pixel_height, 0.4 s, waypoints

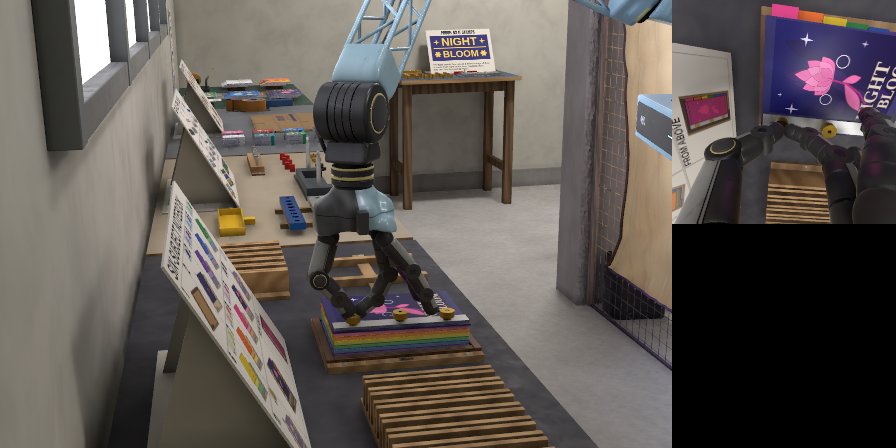R 18 437 1195, 0 100 0, 98 0 20, 0, tips 0 -12 173, 30 104 172, 0 9 175, -30 104 172. Camera 526, -1 26 97, 100 2 0

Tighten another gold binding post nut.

R354305086500505500500t500514493i500491504m500476487r500493504
